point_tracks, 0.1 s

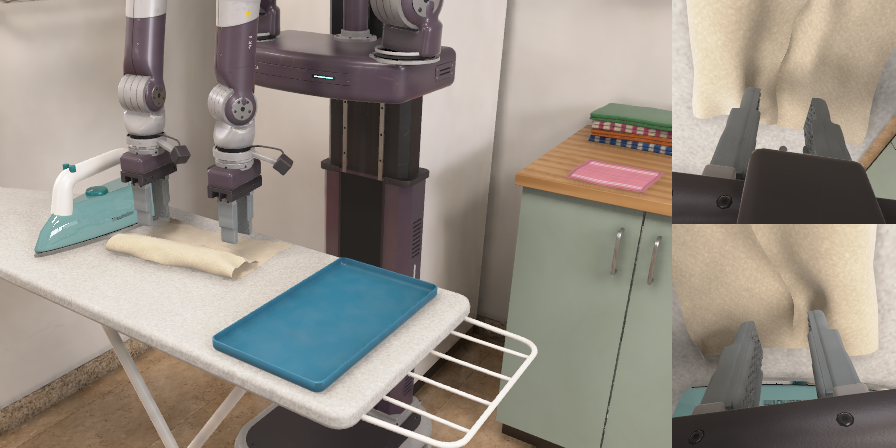R -335 -18 1311, -1 92 39, -44 34 -83, 36. L -173 12 1246, -2 92 38, 43 -34 84, 36. Base. Camera 1425, 1 -92 -38
0: (146.6, 150.5, 1.264)
1: (162.3, 208.4, 1.334)
2: (142.3, 218.6, 1.288)
10: (233.7, 164.3, 1.200)
11: (244.6, 224.8, 1.269)
12: (226.9, 235.8, 1.222)
base: (0.000, 0.000, 0.000)

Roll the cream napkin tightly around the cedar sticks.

0: (161.0, 144.6, 1.298)
1: (175.6, 201.4, 1.368)
2: (156.6, 211.1, 1.321)
10: (245.8, 158.6, 1.232)
11: (255.9, 217.9, 1.301)
12: (239.1, 228.3, 1.254)
